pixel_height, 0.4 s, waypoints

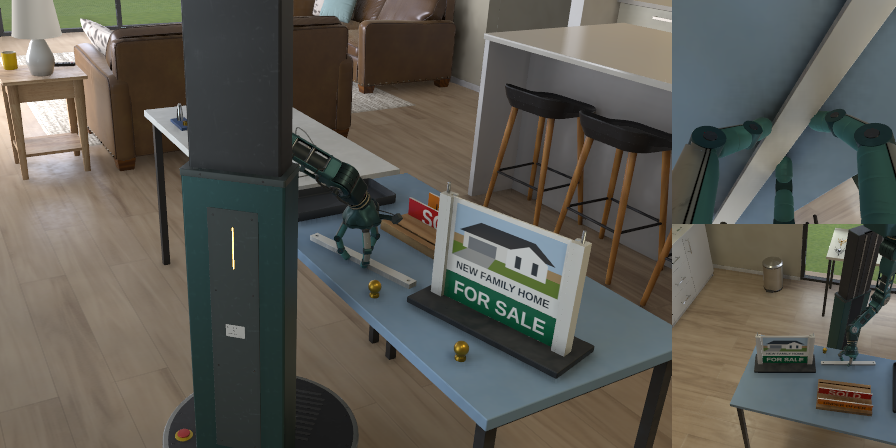R 91 873 1721, 1 100 0, -72 1 -69, 45, tips 0 -22 153, 31 18 153, -31 18 153. Base. Camera 890, 1 41 91, 100 -3 0

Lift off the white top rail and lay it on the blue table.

R359255017500500500540t500479499i517510499m483510499 B500500500
